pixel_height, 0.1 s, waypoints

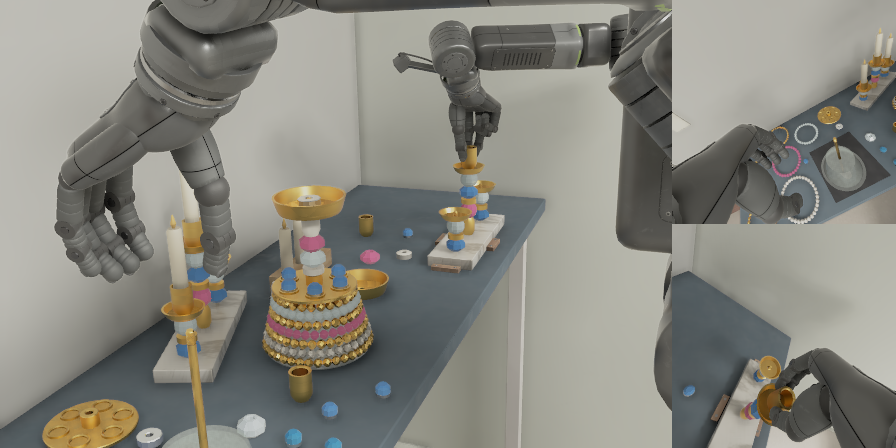R 222 340 1392, 0 100 0, 53 0 85, 21, tips 15 29 123, 23 64 124, 7 66 125, -10 43 56, -22 42 51. L -120 182 500, 8 98 18, 91 0 -41, 47, tips 15 -16 124, 21 -78 126, 4 -78 125, -12 -78 122, -27 -80 109. Base. Camera 518, -2 32 95, 100 5 0

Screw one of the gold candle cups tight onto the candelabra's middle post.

R466150179500479500502t500498500i500502500m500502500r500500499l501498502 L173250337500500500501t500500500i500500500m500500500r500500500l500500500 B500500500
